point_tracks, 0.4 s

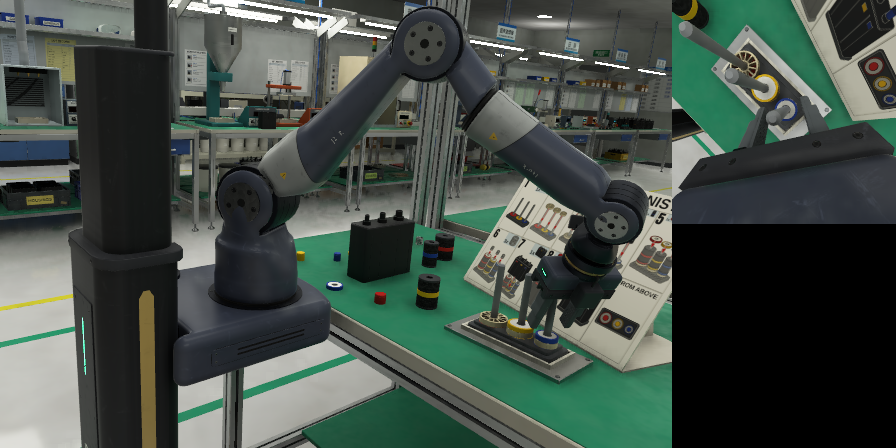R 344 152 866, -14 75 64, 98 2 19, 48. Base. Camera 413, 7 -97 -25
0: (582.1, 265.4, 0.788)
1: (530.4, 318.3, 0.859)
2: (568.8, 317.9, 0.872)
base: (0.000, 0.000, 0.000)

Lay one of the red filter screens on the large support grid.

0: (588.9, 206.6, 0.771)
1: (535.2, 265.8, 0.841)
2: (573.8, 265.7, 0.855)
